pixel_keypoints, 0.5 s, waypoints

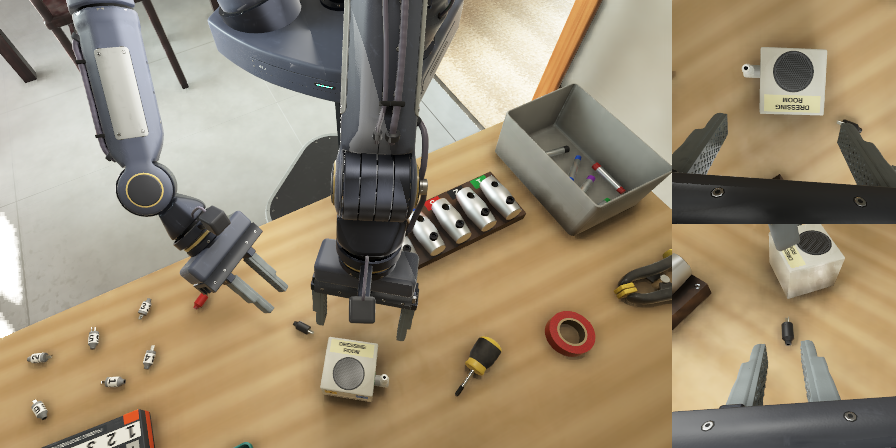R -94 104 629, 67 67 32, -47 71 -52, 28. L 33 126 556, -2 73 68, -98 -16 15, 94. Camera 648, -6 -51 -86

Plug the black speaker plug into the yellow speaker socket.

R381537508450599509432638509 L516570509473647510558667513
